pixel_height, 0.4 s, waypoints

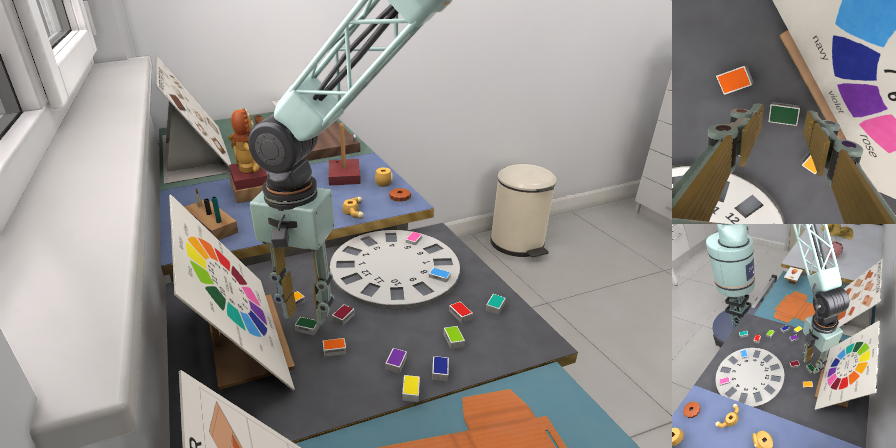R -94 608 735, 1 100 0, -94 1 35, 55. Base. Camera 664, -3 50 86, 100 6 0

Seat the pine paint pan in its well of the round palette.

R305315034500500501500 B500500500
